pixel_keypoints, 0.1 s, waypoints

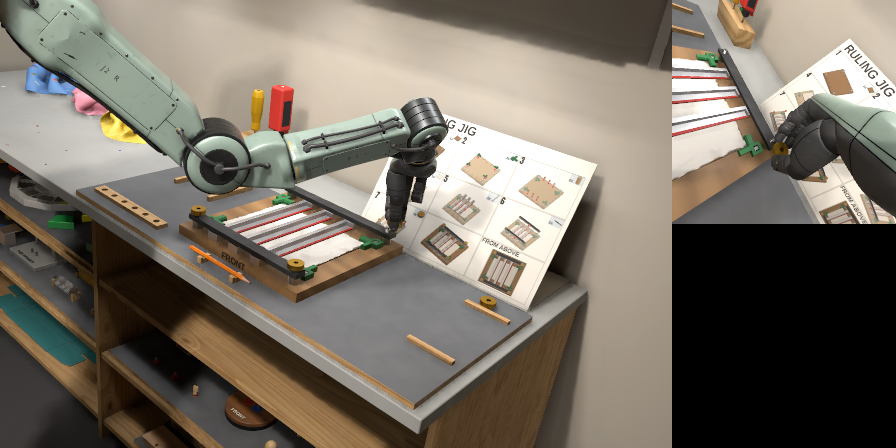R 116 -13 1350, -11 90 43, 14 -41 90, 21, tips 19 34 148, 31 73 150, 8 75 149, -14 52 68. Base. Camera 1406, 12 -90 -42

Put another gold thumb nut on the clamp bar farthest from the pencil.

R561401521552489526551480516t501512497i499493498m499495498r500500500 B501500500
